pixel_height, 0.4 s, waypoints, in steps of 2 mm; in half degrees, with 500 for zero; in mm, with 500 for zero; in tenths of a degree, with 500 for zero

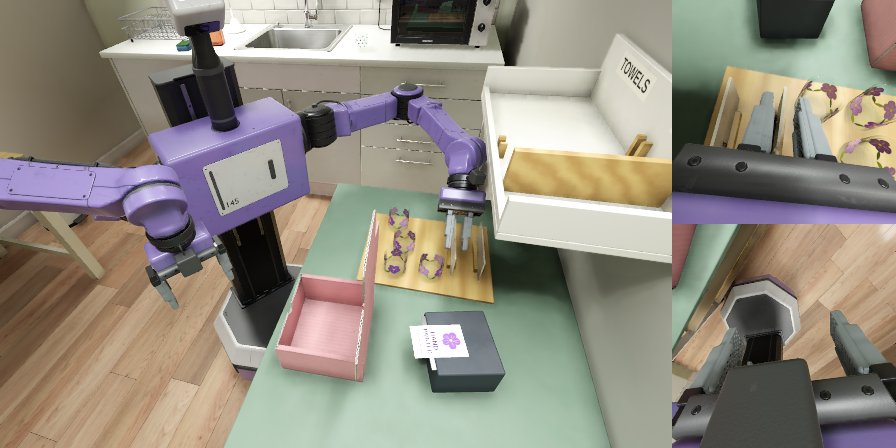R -277 493 380, 0 100 0, -82 0 -58, 94. L 236 560 520, -19 62 -76, -97 0 25, 24. Base. Camera 1418, -4 68 73, 100 6 0

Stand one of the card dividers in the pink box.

R200284462 L455244426504500499500
